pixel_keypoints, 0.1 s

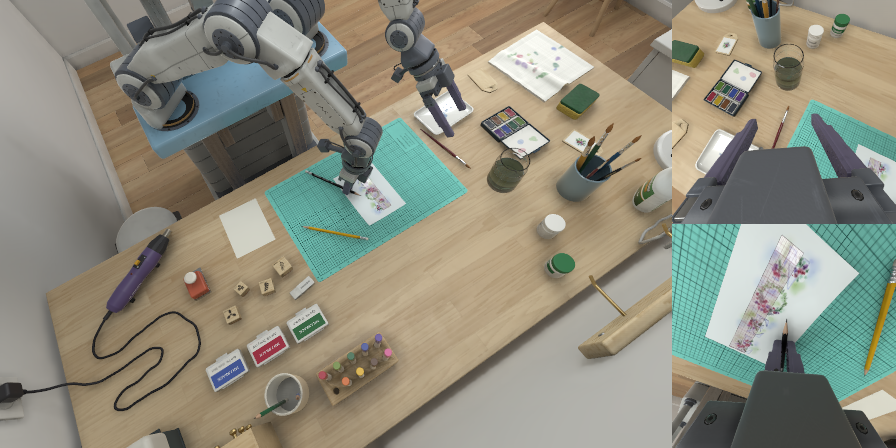R 32 -95 952, -9 33 94, -50 80 -33, 7. L 286 -253 858, 60 58 55, -45 81 -38, 80. Camera 839, -8 -42 -90

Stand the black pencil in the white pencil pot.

R517410492512439491509447494 L595282500
